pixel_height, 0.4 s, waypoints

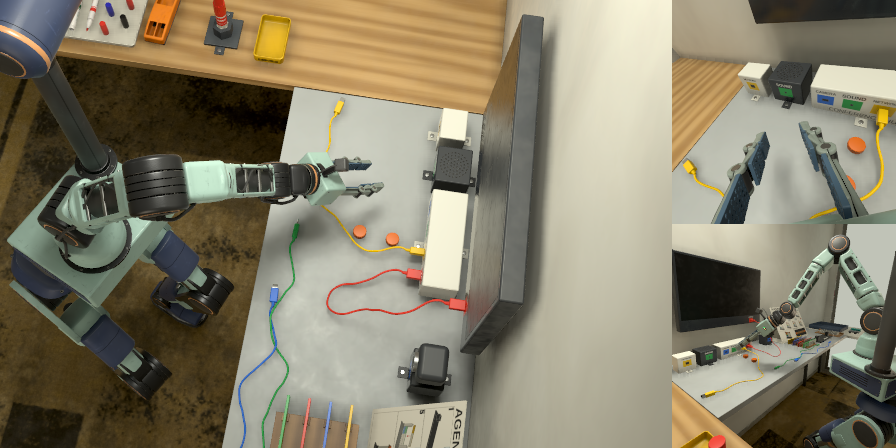R 113 1600 752, 70 63 34, 44 0 -90, 47. Base. Camera 1721, 3 93 37, 100 -3 0

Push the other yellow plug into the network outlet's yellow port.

R343123121501450498504 B500500500
